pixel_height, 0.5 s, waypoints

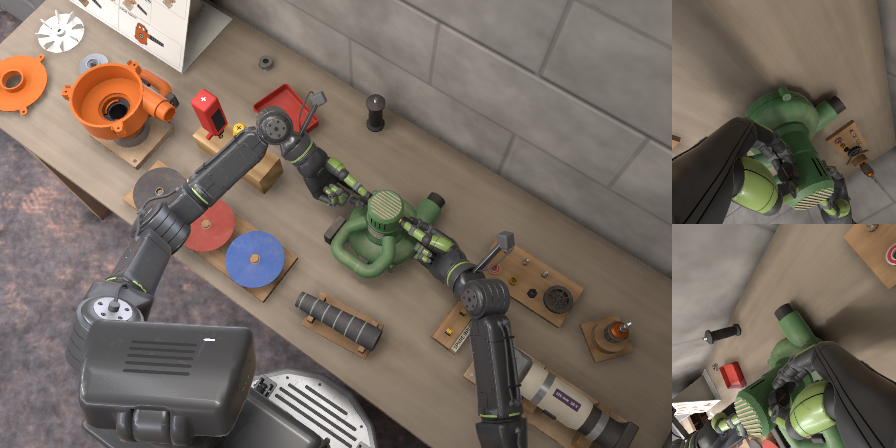R 83 1216 456, -80 1 60, 30 88 38, 15, tips 16 31 124, 23 61 125, 6 63 125, -10 41 58, -21 40 52. L -5 1218 522, 79 0 -61, -2 -100 -3, 15, tips 15 -31 124, 24 -61 125, 5 -61 125, -10 -40 59, -21 -40 53. Base. Camera 1363, -5 93 36, 100 5 0

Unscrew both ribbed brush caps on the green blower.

R409225147570499448485t500516494i499493498m500490496r499501498l500501499 L363195145431500554486t501489497i499505498m500505498r499498497l500498498 B500500500
